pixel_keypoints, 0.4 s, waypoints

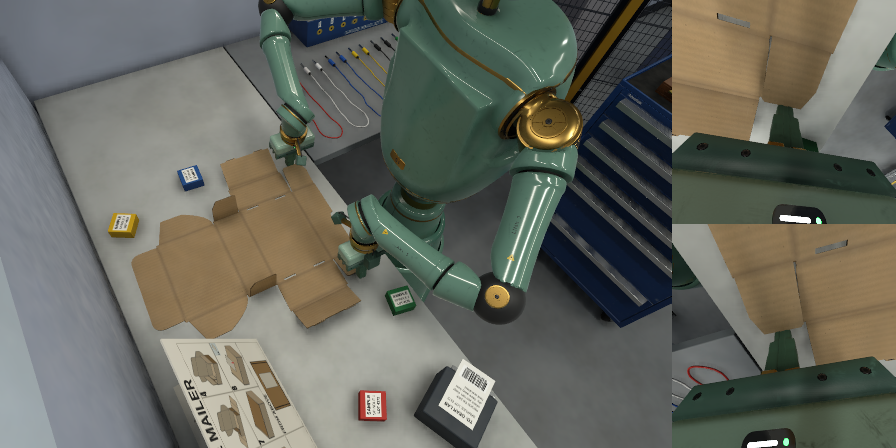R -132 -177 1180, -17 42 89, -86 37 -34, 0. L 61 117 1016, -2 63 77, 86 -38 33, 0. Base. Camera 945, 10 -53 -84

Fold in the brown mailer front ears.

R458359471460402469454405469 L527509476524548485517553485 B500500500
